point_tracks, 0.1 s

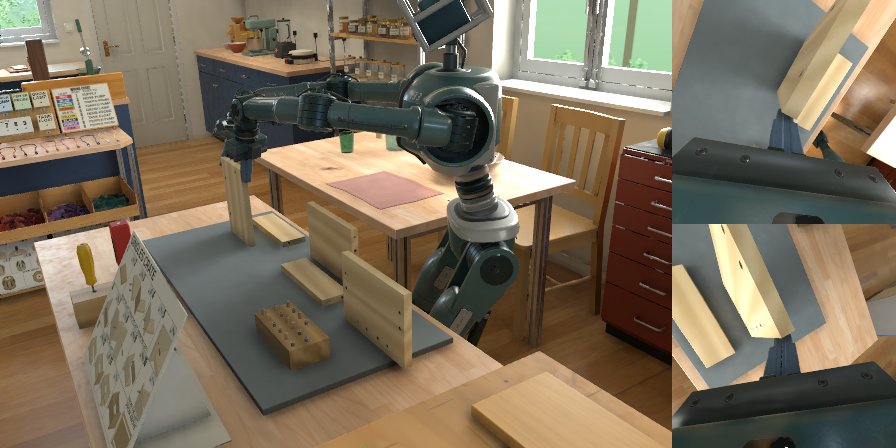R -342 -187 1888, -29 95 -11, -88 -31 -36, 0. L -250 -130 1732, -7 84 54, 69 -34 63, 0. Base. Camera 737, -5 -93 -37
0: (234.8, 124.9, 1.902)
1: (225.9, 162.8, 1.892)
2: (219.7, 160.5, 1.885)
10: (245.3, 137.4, 1.667)
11: (248.3, 175.6, 1.738)
12: (242.7, 177.7, 1.726)
base: (0.000, 0.000, 0.000)

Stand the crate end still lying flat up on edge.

0: (236.6, 126.1, 1.894)
1: (229.4, 164.4, 1.881)
2: (221.6, 161.6, 1.871)
10: (247.0, 136.6, 1.675)
11: (249.3, 173.9, 1.749)
12: (243.7, 176.1, 1.736)
